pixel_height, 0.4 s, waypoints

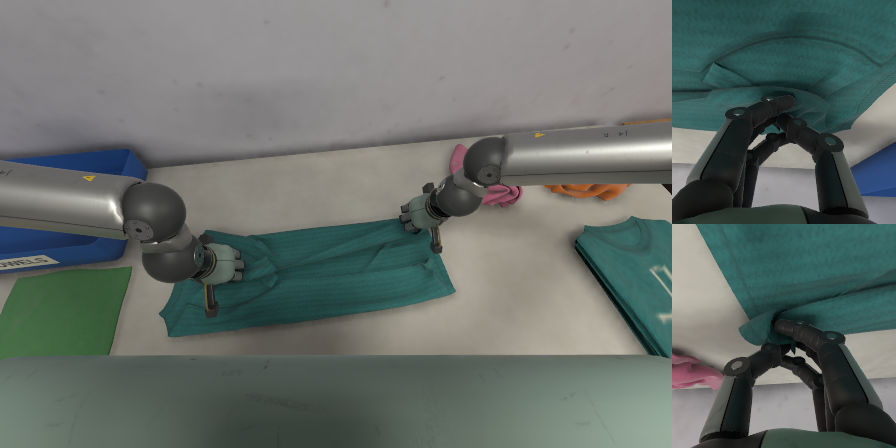R 205 603 389, -6 92 38, -99 -1 -14, 0, tips 0 0 142, 23 -1 143, 0 16 149, -23 -4 142. L -244 583 242, -5 95 31, -99 0 -14, 0, tips 0 1 142, 23 2 143, 0 -13 148, -23 7 141. Base. Head 0 58. Camera 650, 0 85 53, 100 0 0

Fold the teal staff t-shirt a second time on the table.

R414211065494500499500t500515491i500496498m500478492r500500500 L224252099496500499500t500484490i500503498m500521492r500500500 B500500500
